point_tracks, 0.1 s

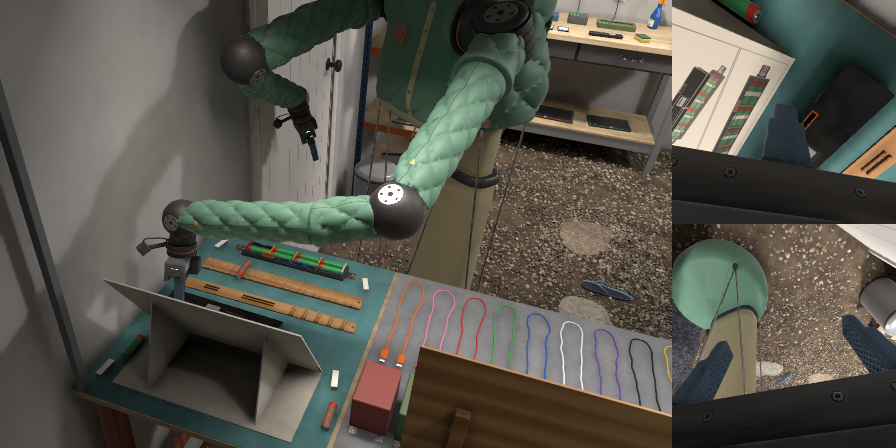R -94 -270 2002, 19 71 68, -36 -59 72, 110. L -377 183 1345, -12 94 32, -1 -33 94, 0. Base. Camera 1004, 6 -82 -57
0: (301.1, 119.6, 1.921)
1: (314.8, 156.9, 1.955)
2: (302.8, 139.0, 2.049)
10: (179.8, 252.9, 1.307)
11: (179.3, 297.0, 1.355)
12: (177.2, 300.8, 1.336)
base: (0.000, 0.000, 0.000)

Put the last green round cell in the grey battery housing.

0: (301.1, 119.7, 1.921)
1: (314.8, 156.9, 1.955)
2: (302.9, 139.0, 2.049)
10: (176.1, 255.8, 1.298)
11: (174.3, 300.3, 1.345)
12: (171.7, 304.0, 1.326)
